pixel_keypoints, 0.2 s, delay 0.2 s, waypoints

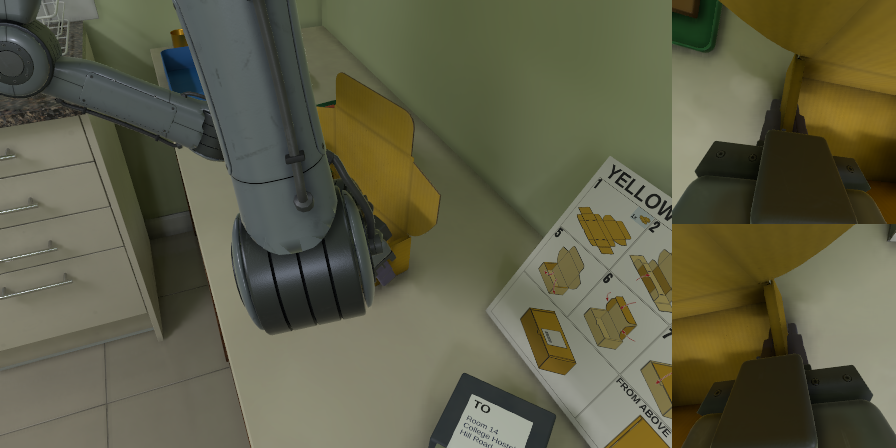R 78 82 907, 39 53 76, 55 52 -65, 13. L -50 -37 1057, 39 53 75, 56 52 -65, 13. Base. Camera 1461, -1 -78 -63

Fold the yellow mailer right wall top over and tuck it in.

R520517502541564499550576505 L446417502478476504471466500 B536529467
